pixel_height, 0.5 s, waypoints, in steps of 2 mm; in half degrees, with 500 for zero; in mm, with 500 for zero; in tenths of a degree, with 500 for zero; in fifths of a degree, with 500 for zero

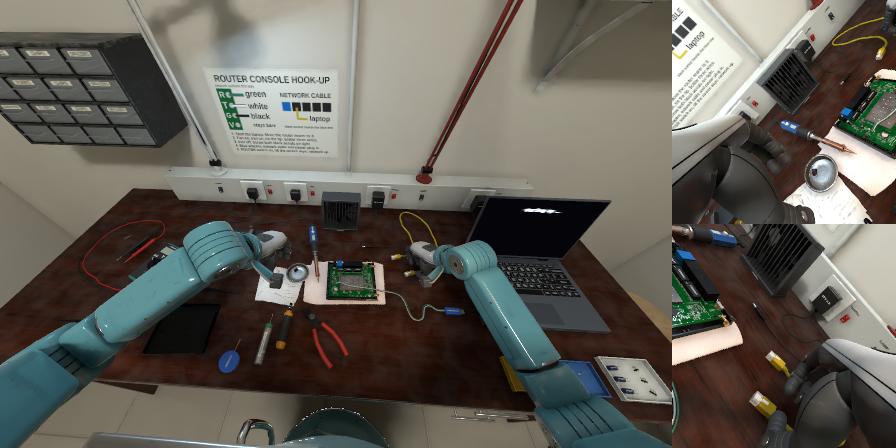R 231 574 356, 0 100 0, -25 0 97, 12, tips 17 27 106, 18 66 107, 6 44 74. L -135 460 294, 0 100 0, -23 0 -97, 50, tips 15 -14 125, 21 -79 125, 4 -79 125. Base. Head 3 47. Camera 1344, 0 73 69, 100 0 0

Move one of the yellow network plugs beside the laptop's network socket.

R411273373499500500501t500499500i500500500m500500500 Lt500500500i500501500 E499500
